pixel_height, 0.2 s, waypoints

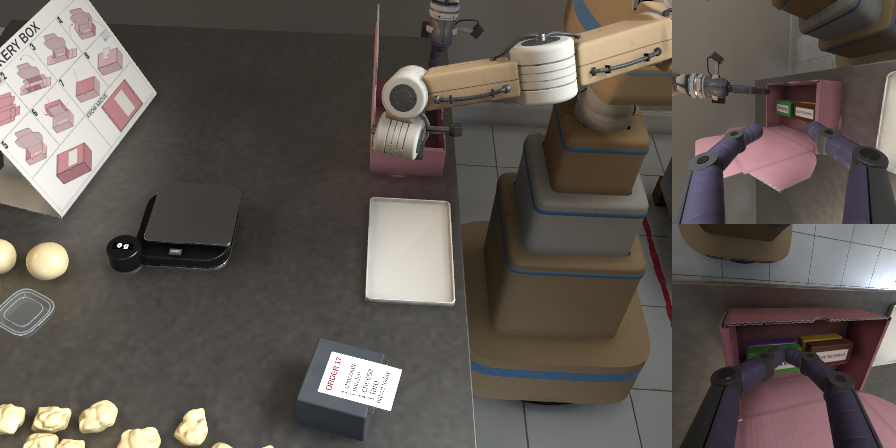R 223 1008 1382, -8 96 -28, -3 -28 -96, 0, tips 0 -6 146, 0 6 146. L 171 914 1137, 25 53 81, 3 83 -56, 43, tips 0 31 146, 0 -29 147. Base. Camera 1114, 1 72 69, 100 -2 0

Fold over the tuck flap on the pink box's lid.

R431101083499499501500t500503498i500495498 L416120213512472483499t500500500i500500500 B500500500
